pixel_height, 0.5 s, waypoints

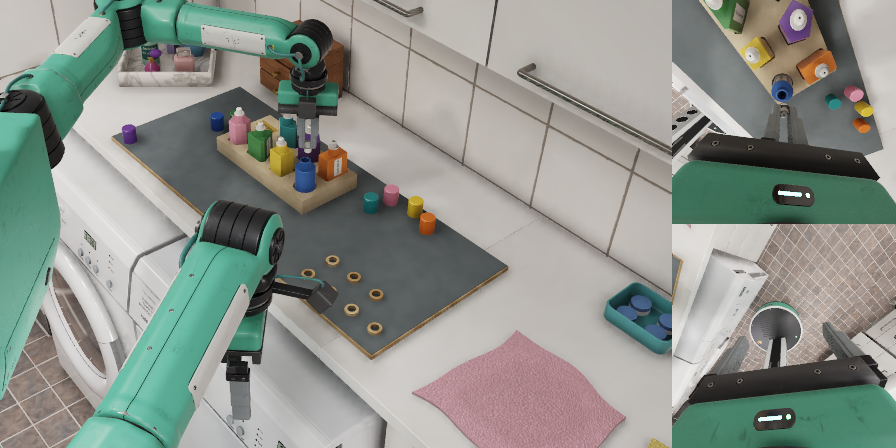R -81 795 697, 0 100 0, -3 0 -100, 110. L -25 939 1413, 0 100 0, 100 0 -4, 11. Base. Camera 1101, 2 63 78, 100 -3 0

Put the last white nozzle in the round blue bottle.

R246370306500500500500 L305141152500500500489 B500500500
